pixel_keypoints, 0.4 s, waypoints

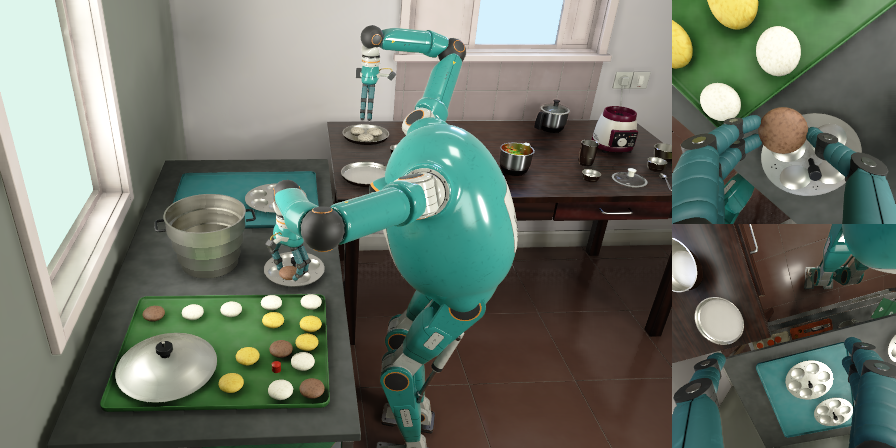R 109 -387 2076, -2 86 51, -16 50 -85, 126, tips 0 -75 146, 12 74 147, -12 74 147. L -129 126 1706, -2 87 50, -80 -31 52, 47, tips 0 32 145, 12 -33 147, -12 -32 147. Base. Camera 1046, 2 -86 -51

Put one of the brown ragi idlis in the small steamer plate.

R533274500 L461497525454547521470556528t500498500i500503499m500502499 B500500500
